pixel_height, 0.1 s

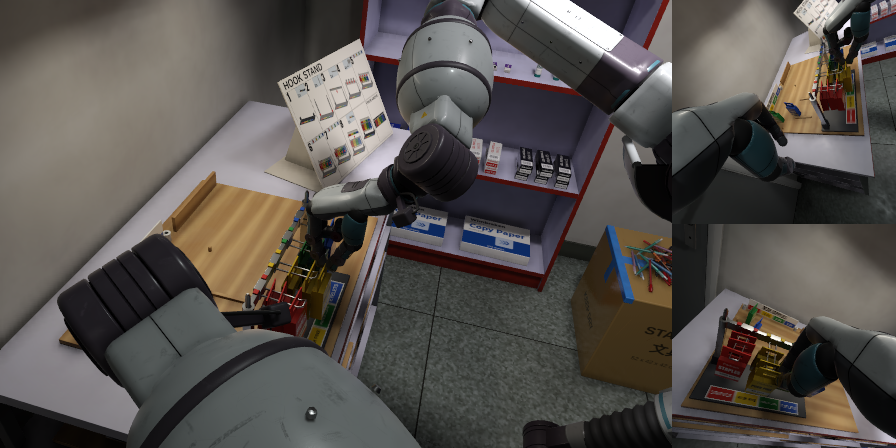R 30 561 643, -10 99 -2, -88 -8 46, 0, tips 21 50 153, 25 67 154, 9 55 79. L -137 504 375, 0 100 0, 34 0 -94, 11, tips 21 -36 153, 23 -81 155, 9 -54 93. Base. Camera 756, 5 60 80, 100 -8 0

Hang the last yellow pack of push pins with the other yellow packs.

R321257194500506500500t501508497i501492497m500499500 L181367252500500500501t500500500i500500500m500500500 B500500500
